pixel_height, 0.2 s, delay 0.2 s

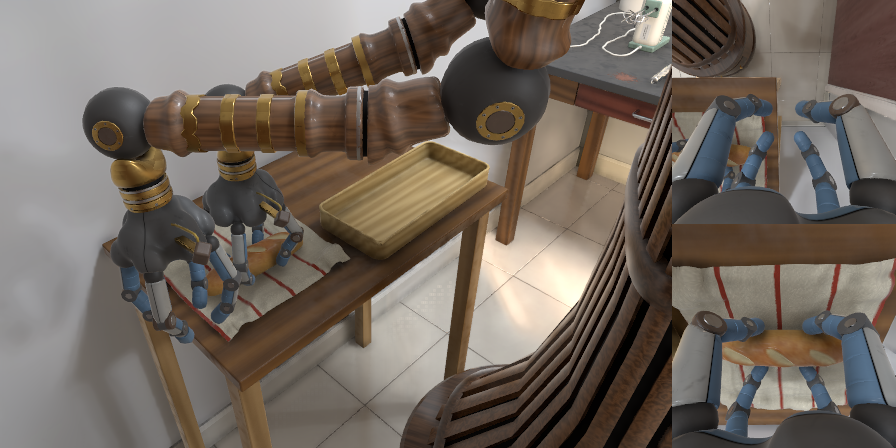R -172 650 759, 0 100 0, -100 0 5, 79, tips 0 -50 178, 49 -1 178, -1 49 178, -50 1 177. L -222 569 548, 12 98 -13, -4 -12 -99, 52, tips 0 36 179, 36 0 179, 0 -36 179, -36 0 179. Base. Camera 679, -2 61 79, 100 4 0

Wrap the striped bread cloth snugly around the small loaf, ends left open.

R252255032500500500484t500505499i492503498m503494498r506496499 L191313109500500500501t500501500i501500500m500500500r500500500 B500500500
